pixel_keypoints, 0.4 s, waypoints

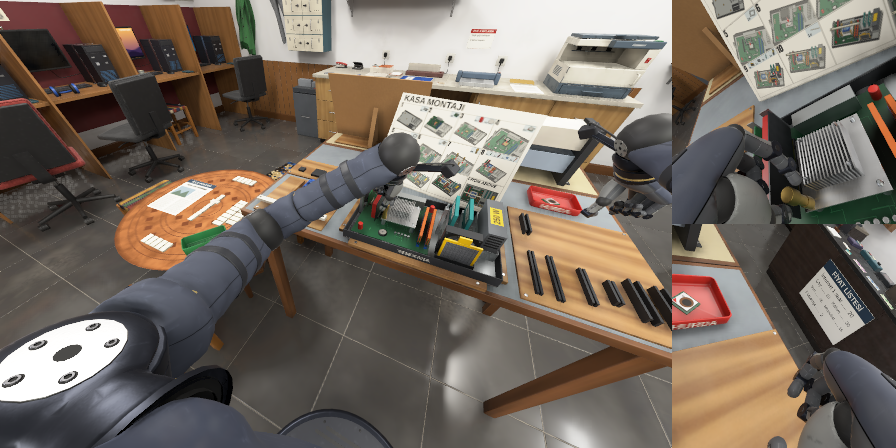R 613 -17 520, -1 73 68, 99 -9 11, 25, tips 17 19 106, 16 75 108, 6 44 74, -10 40 66, -21 39 60. L 138 -53 604, -3 71 70, -17 69 -71, 2, tips 3 -35 124, 27 -60 125, 7 -45 70, -10 -41 62, -22 -41 56. Base. Camera 1261, 0 -73 -68

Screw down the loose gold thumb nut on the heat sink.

R810418500752489499770486501t500500500i500501500m500500500r500500499l500500500 L559410499550472504550467495t513497498i489503499m500500500r500500500l500500500 B500500500
